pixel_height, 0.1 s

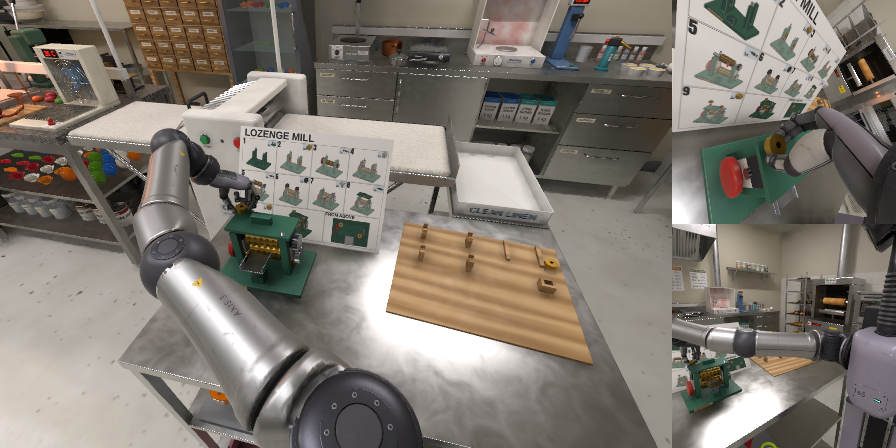R -224 434 578, 0 100 0, 92 0 39, 21, tips 11 22 104, 19 56 105, 5 55 105, -8 36 47. Base. Head -78 40. Camera 598, 0 64 76, 100 0 0

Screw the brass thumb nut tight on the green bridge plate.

R241206163500504500486t501503500i500499500m500499500r500500501 B500500500
